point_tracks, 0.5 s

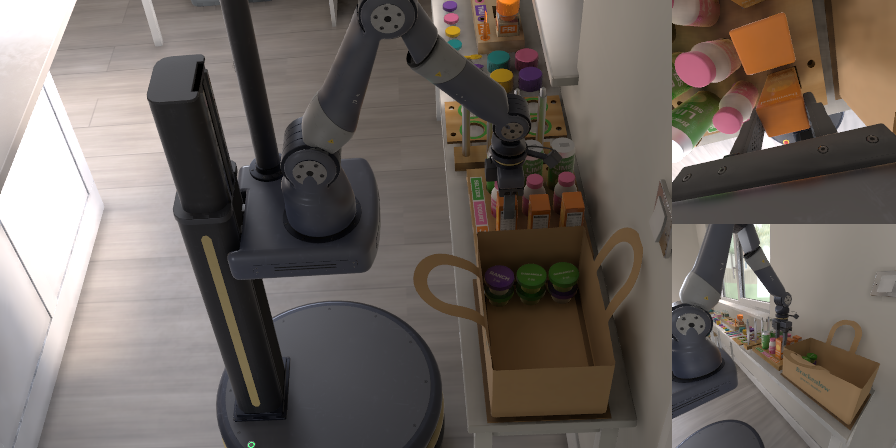R 346 -42 1865, 10 69 72, -2 72 -69, 47. Base. Camera 1468, -11 -69 -72
0: (507.9, 158.3, 1.779)
1: (504.4, 190.8, 1.888)
2: (508.0, 214.1, 1.842)
base: (0.000, 0.000, 0.000)

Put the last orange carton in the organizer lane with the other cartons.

0: (507.2, 164.5, 1.791)
1: (503.9, 196.9, 1.899)
2: (507.3, 219.4, 1.854)
